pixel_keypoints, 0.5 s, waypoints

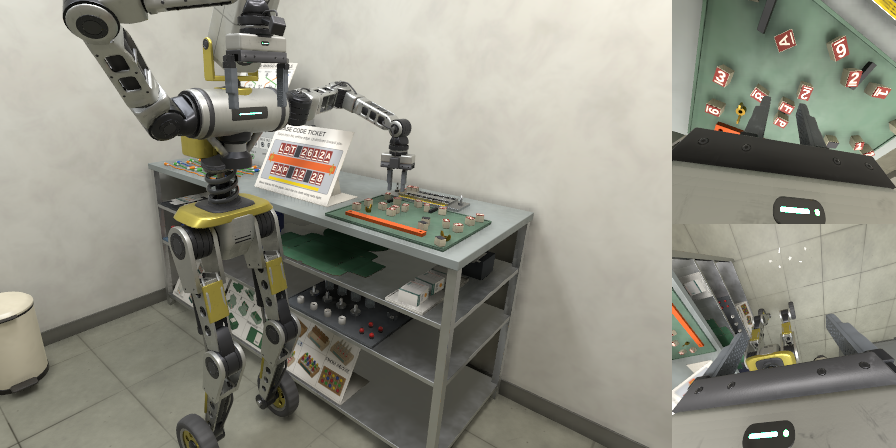R -153 -243 846, -2 94 33, -66 24 -71, 110. L 215 -130 1521, -2 94 33, 90 16 -41, 37. Base. Camera 1326, 2 -94 -34

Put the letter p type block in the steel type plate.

R420219500 L557412466561466462548461472 B500500500
